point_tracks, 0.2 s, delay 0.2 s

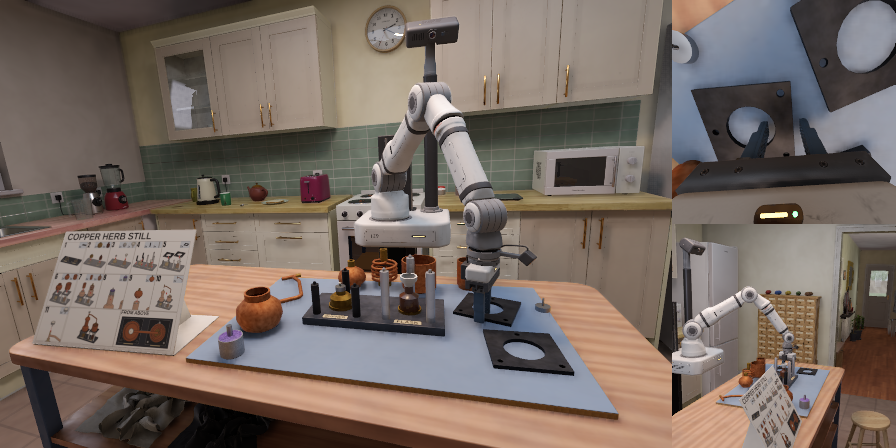R 333 201 776, 7 98 21, -59 21 -78, 44. Base. Camera 402, -7 -98 -20
0: (482.6, 261.0, 0.751)
1: (484.8, 305.7, 0.801)
2: (477.6, 317.0, 0.751)
base: (0.000, 0.000, 0.000)

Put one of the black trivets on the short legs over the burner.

0: (482.6, 261.1, 0.751)
1: (483.5, 307.9, 0.790)
2: (479.1, 314.8, 0.760)
